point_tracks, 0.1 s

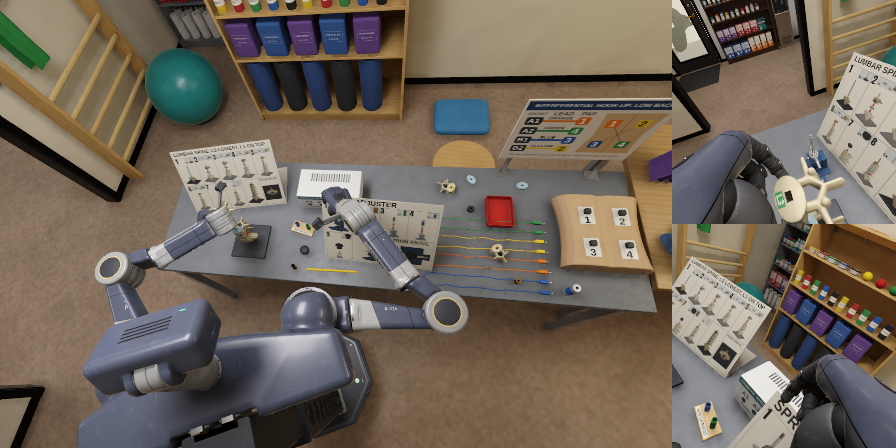R -26 -46 1081, -17 32 93, -33 -91 26, 30, tips 15 16 125, 15 78 126, 7 43 74, -10 40 66, -22 39 59. L -401 -24 1173, 16 1 99, 99 2 -16, 27, tips 14 -17 124, 16 -73 125, 6 -45 63, -10 -43 56, -22 -41 51. Base. Camera 1305, -14 -39 -91
0: (333.1, 193.4, 0.969)
1: (329.6, 215.6, 1.074)
2: (324.5, 201.6, 1.087)
3: (0.015, 0.016, 0.125)
4: (0.015, 0.078, 0.126)
5: (0.007, 0.043, 0.074)
6: (-0.010, 0.040, 0.066)
7: (-0.022, 0.039, 0.059)
10: (200.8, 214.9, 1.054)
11: (226.1, 216.1, 1.169)
12: (213.5, 215.9, 1.177)
13: (0.014, -0.017, 0.124)
14: (0.016, -0.073, 0.125)
15: (0.006, -0.045, 0.063)
16: (-0.010, -0.043, 0.056)
17: (-0.022, -0.041, 0.051)
base: (0.000, 0.000, 0.000)

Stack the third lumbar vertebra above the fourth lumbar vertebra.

0: (333.1, 193.5, 0.969)
1: (329.6, 215.8, 1.074)
2: (324.5, 201.6, 1.087)
6: (-0.010, 0.040, 0.065)
7: (-0.021, 0.039, 0.059)
10: (200.6, 213.5, 1.060)
11: (223.7, 214.6, 1.176)
12: (215.3, 214.4, 1.181)
13: (0.016, -0.035, 0.121)
14: (0.018, -0.055, 0.121)
17: (-0.021, -0.041, 0.051)
